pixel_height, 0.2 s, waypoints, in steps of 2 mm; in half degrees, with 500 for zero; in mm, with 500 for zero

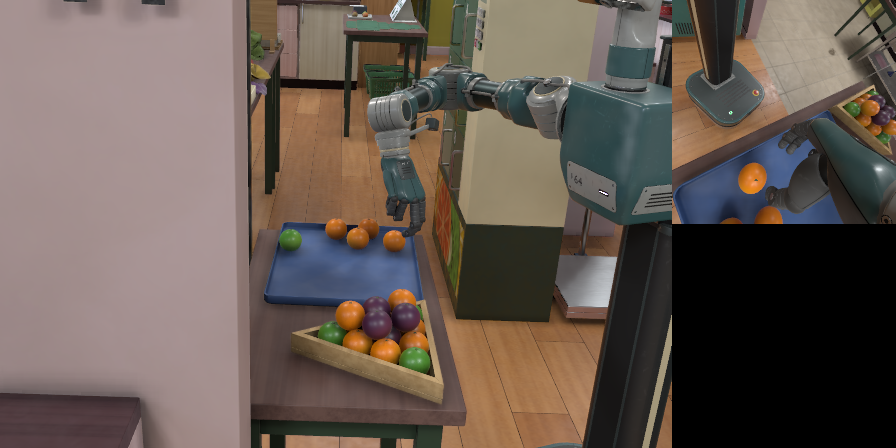R 152 566 1441, -15 95 27, 47 31 -82, 54, tips 15 12 124, 24 81 125, 6 81 125, -10 40 66, -22 40 59. Camera 1419, 1 37 93, 100 -3 0

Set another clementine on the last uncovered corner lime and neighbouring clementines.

R398222420500500500501t500499500i500500500m500500500r500500500l500500499
